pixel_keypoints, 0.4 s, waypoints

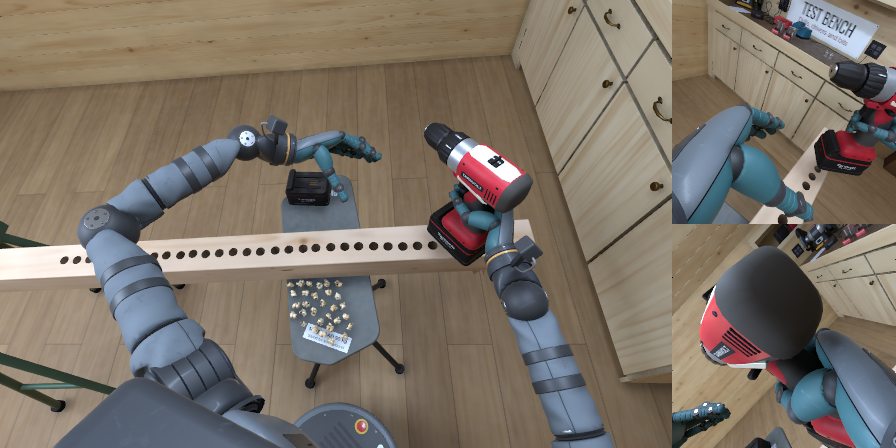R 218 -58 675, -68 -50 54, 71 -65 29, 0, tips 14 41 119, 17 56 122, 5 46 121, -12 51 120, -28 64 108. L 45 -95 722, 72 66 21, -57 74 -35, 96, tips 15 10 124, 21 -103 125, 4 -104 125, -13 -105 122, -28 -103 103. Camera 1706, -10 -48 -87

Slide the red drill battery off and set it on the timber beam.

R685478442612444440618433442t506529484i503484494m500496498r500498499l501499500 L509368485535467485569406483t500500501i500498500r500500500l500500500
